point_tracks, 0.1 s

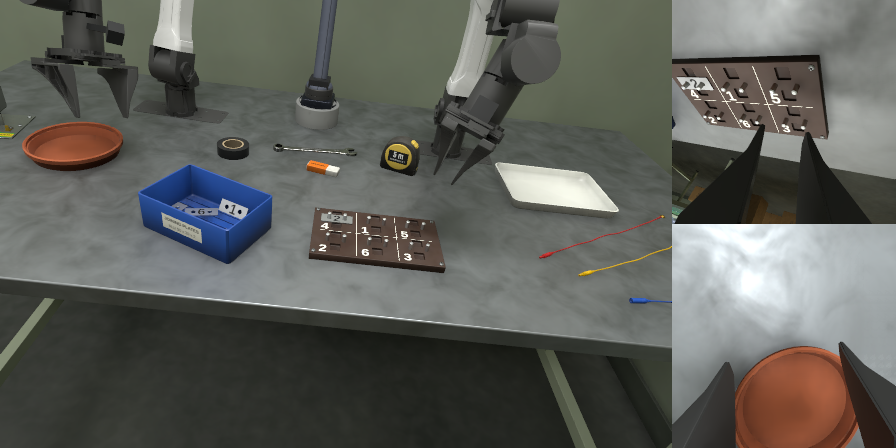R -378 -184 739, -8 96 28, -60 17 -78, 75. L 172 -78 708, -47 84 25, 84 52 -17, 28. Camera 1228, 11 -81 -58
0: (96.4, 29.8, 0.706)
1: (129.2, 110.0, 0.776)
2: (70.2, 108.9, 0.702)
10: (488.9, 101.9, 0.678)
11: (459.3, 180.2, 0.704)
12: (432.3, 164.8, 0.712)

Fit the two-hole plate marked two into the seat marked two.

10: (480.5, 104.5, 0.677)
11: (448.4, 181.9, 0.702)
12: (422.6, 165.6, 0.715)
